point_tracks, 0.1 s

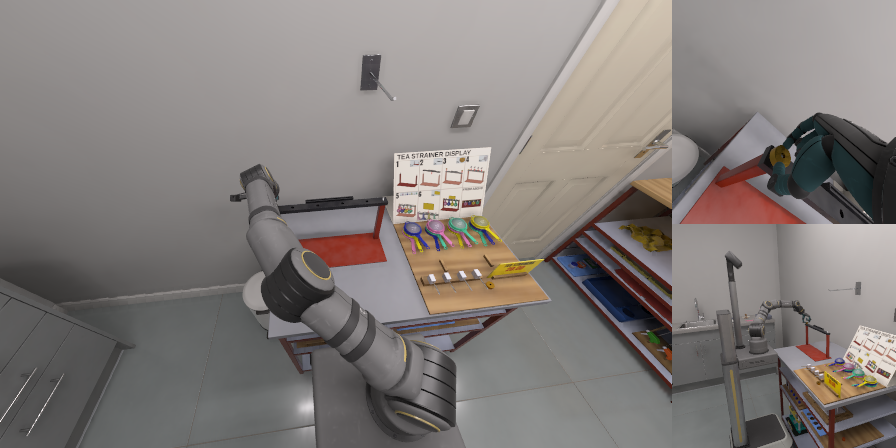R -207 -57 753, 0 68 74, -3 -74 68, 11, tips 12 23 91, 14 55 92, 5 38 52. Base. Head -8 47. Camera 1553, 0 -68 -73
0: (265.3, 176.6, 0.665)
1: (272.7, 209.4, 0.742)
2: (274.2, 203.0, 0.764)
3: (0.012, 0.023, 0.091)
4: (0.014, 0.055, 0.092)
5: (0.005, 0.038, 0.052)
base: (0.000, 0.000, 0.000)
head: (-0.139, 0.821)

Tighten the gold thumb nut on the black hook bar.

0: (265.0, 176.8, 0.665)
1: (272.4, 209.8, 0.742)
2: (274.0, 203.1, 0.764)
3: (0.012, 0.022, 0.091)
4: (0.014, 0.056, 0.092)
